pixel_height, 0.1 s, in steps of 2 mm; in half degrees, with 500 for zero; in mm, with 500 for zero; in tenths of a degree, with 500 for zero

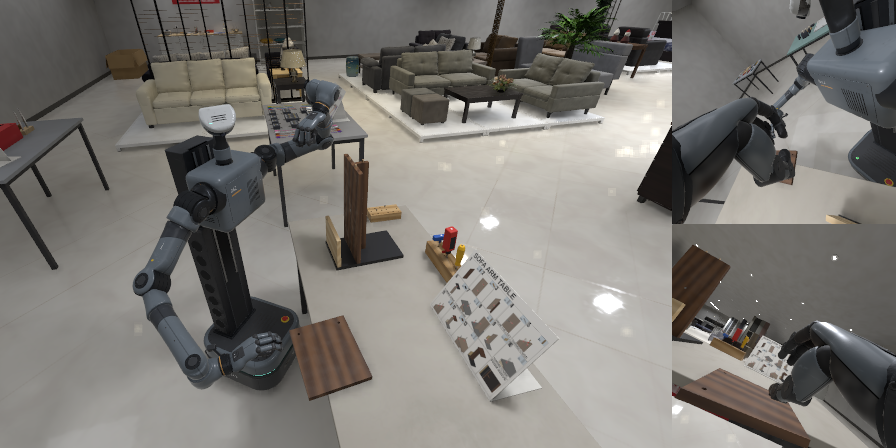R -220 951 709, 74 54 41, 54 -83 12, 41, tips 17 18 124, 26 76 125, 6 76 124, -15 76 121. L -123 491 1272, -7 99 -9, 61 11 78, 7, tips 17 -30 108, 25 -63 109, 6 -44 75, -13 -40 67. Base. Camera 1799, -1 56 83, 100 1 0

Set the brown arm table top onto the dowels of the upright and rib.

R273346424503504482499t500500500i500500501m500501500r500500500 L305146654500500500501t500500500i500499500m500500500r500500499 B500500500
